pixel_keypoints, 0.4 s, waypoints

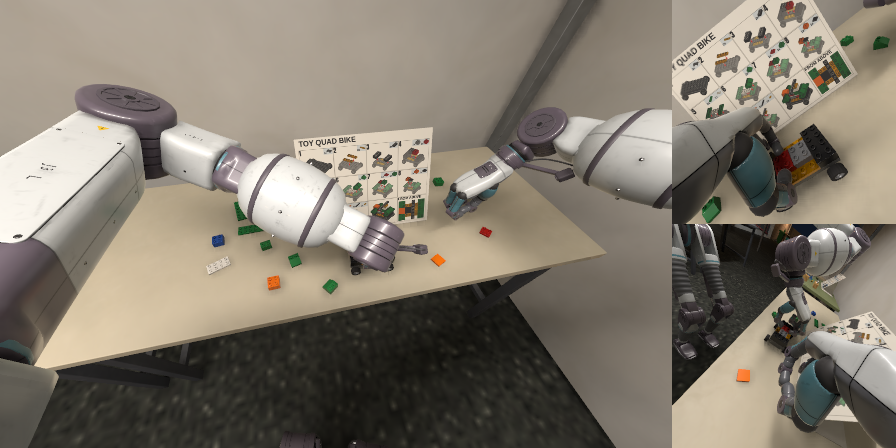R 347 -29 641, 0 63 78, -99 13 -10, 0, tips 24 51 131, 33 63 133, 9 55 82. L 79 86 658, -1 63 77, 11 77 -63, 14, tips 25 -33 133, 26 -81 135, 9 -56 79. Base. Head 6 51. Camera 605, 0 -63 -77

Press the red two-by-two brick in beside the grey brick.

R640435500t500497501i496503502m500500499 L531502492528550488525531497t500504500i500497500m500501500 B500500500 E498500
